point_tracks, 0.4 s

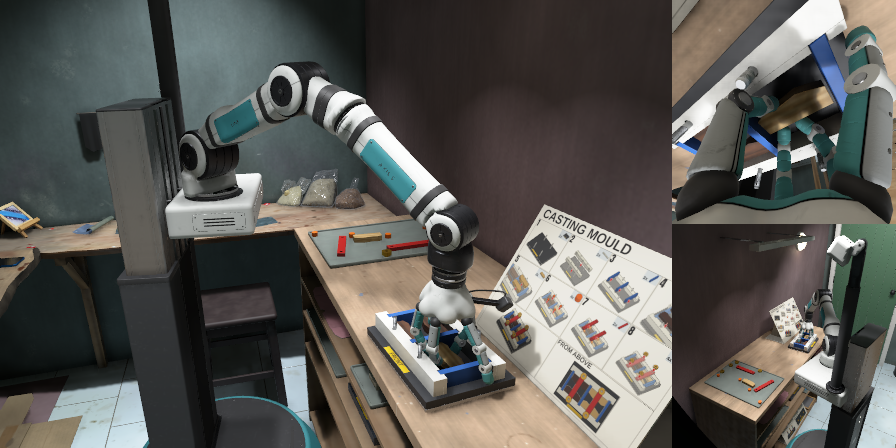R 202 239 934, 2 93 38, -94 14 -30, 31, tips 0 -24 146, 95 -31 142, 14 19 146, -14 19 147, -95 -31 142. Base. Camera 584, -3 -94 -33
0: (446.4, 294.6, 0.889)
1: (454.0, 347.2, 0.942)
2: (430.3, 353.2, 0.927)
3: (0.000, -0.024, 0.146)
4: (0.095, -0.031, 0.142)
5: (0.014, 0.019, 0.146)
6: (-0.014, 0.019, 0.147)
7: (-0.095, -0.031, 0.142)
base: (0.000, 0.000, 0.000)

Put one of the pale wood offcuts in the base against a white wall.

0: (446.4, 294.7, 0.889)
1: (455.1, 347.0, 0.943)
2: (429.2, 353.5, 0.926)
3: (0.000, -0.026, 0.147)
5: (0.016, 0.021, 0.146)
6: (-0.015, 0.020, 0.147)
7: (-0.095, -0.030, 0.143)
